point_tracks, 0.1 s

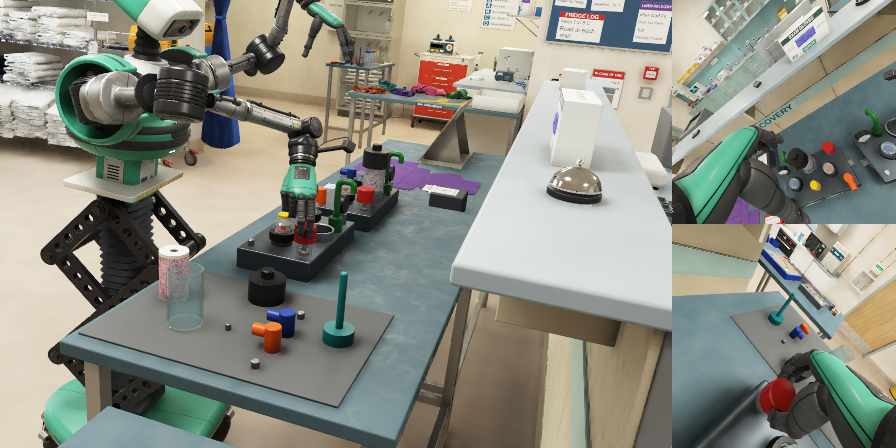R -67 8 1389, -6 94 32, 0 32 -95, 40, tips 16 19 124, 24 74 125, 6 74 125, -10 43 55, -22 42 50. L -25 -454 1700, -8 94 33, -97 -15 18, 96, tips 15 12 123, 21 -106 124, 4 -106 125, -13 -107 122, -28 -104 102. Base. Camera 575, 8 -94 -33
0: (307.1, 173.5, 1.350)
1: (305.2, 222.0, 1.417)
2: (304.0, 231.0, 1.360)
3: (0.016, 0.019, 0.124)
4: (0.024, 0.074, 0.125)
5: (0.006, 0.074, 0.125)
6: (-0.010, 0.043, 0.055)
7: (-0.022, 0.042, 0.050)
10: (329.0, 7.4, 1.661)
11: (304.7, 52.2, 1.710)
12: (346.6, 56.5, 1.690)
13: (0.015, 0.012, 0.123)
14: (0.021, -0.106, 0.124)
15: (0.004, -0.106, 0.125)
16: (-0.013, -0.107, 0.122)
17: (-0.028, -0.104, 0.102)
base: (0.000, 0.000, 0.000)

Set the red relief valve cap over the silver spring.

0: (307.8, 173.6, 1.351)
1: (305.4, 223.2, 1.411)
2: (304.6, 229.9, 1.368)
3: (0.017, 0.026, 0.123)
4: (0.023, 0.070, 0.124)
5: (0.006, 0.071, 0.124)
6: (-0.010, 0.043, 0.056)
10: (329.1, 7.4, 1.661)
11: (304.8, 52.2, 1.711)
12: (346.6, 56.5, 1.690)
